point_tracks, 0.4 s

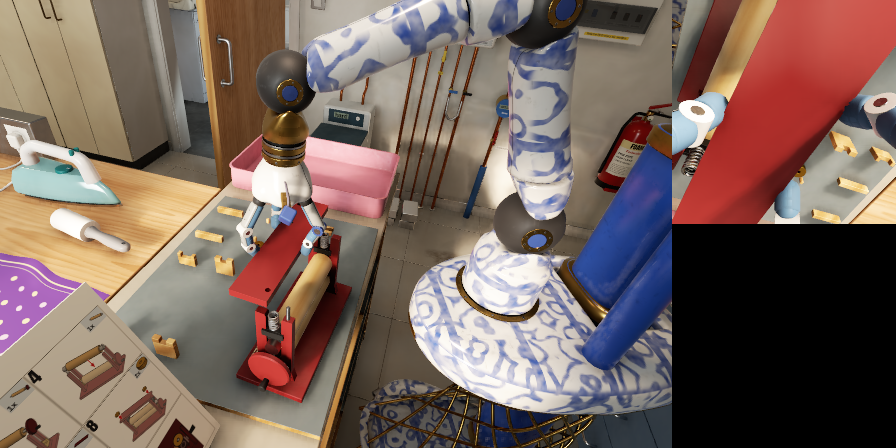R -91 24 623, -12 78 61, -94 -30 19, 71, tips 0 -45 147, 37 22 147, -36 23 146. Base. Camera 621, 8 -80 -60
0: (281.7, 174.0, 0.550)
1: (304.8, 246.4, 0.614)
2: (253.6, 229.1, 0.632)
3: (0.000, -0.045, 0.147)
4: (0.037, 0.022, 0.147)
5: (-0.036, 0.023, 0.146)
base: (0.000, 0.000, 0.000)

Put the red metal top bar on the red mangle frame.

0: (300.7, 185.8, 0.552)
1: (318.5, 255.5, 0.617)
2: (275.6, 240.9, 0.633)
3: (0.000, -0.019, 0.140)
4: (0.028, 0.005, 0.143)
5: (-0.026, 0.006, 0.143)
